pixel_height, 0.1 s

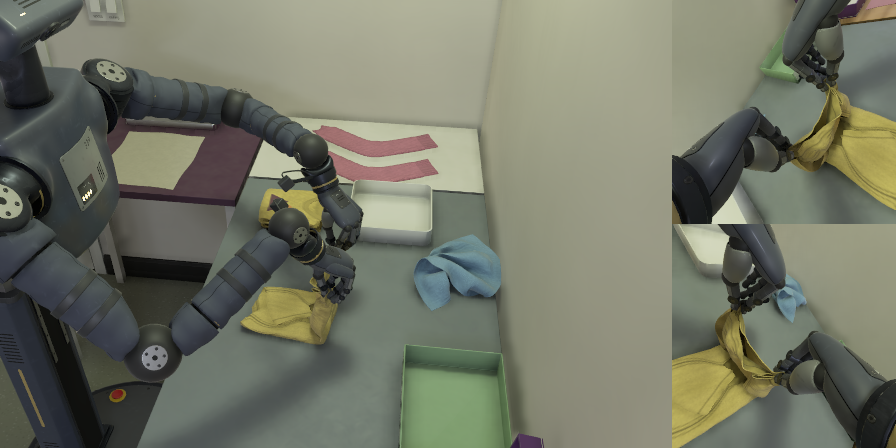R -7 908 976, -10 99 1, 91 9 40, 0, tips 15 39 125, 22 50 126, 4 47 126, -13 47 122, -27 48 109. L 8 908 1111, -10 99 1, -79 -8 60, 0, tips 15 -38 125, 20 -50 125, 5 -48 126, -13 -47 122, -28 -48 110. Base. Camera 1042, 1 60 80, 100 -1 0

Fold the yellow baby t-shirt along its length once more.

R336290134501500504500t502523491i498487495m501494497r500500500l500500500 L342248134501500504501t502477490i500514494m500507496r500500500l500500500 B500500500
